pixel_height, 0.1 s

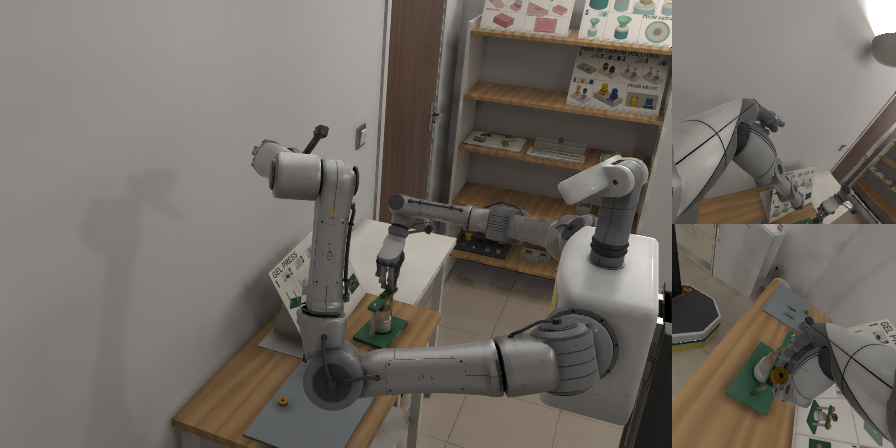R 202 1100 1827, 2 100 1, -51 2 -86, 23, tips 15 31 134, 25 69 135, 7 70 135, -11 43 71. L -64 486 1259, 39 45 80, 85 15 -50, 104, tips 9 10 133, 25 -112 135, 7 -113 135, -11 -113 131. Base. Camera 1252, 1 44 90, 100 -3 0

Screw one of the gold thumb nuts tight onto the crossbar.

R391282154501557502481t504535485i498483493m499485493r500500497 L298160768500500500500 B500500501
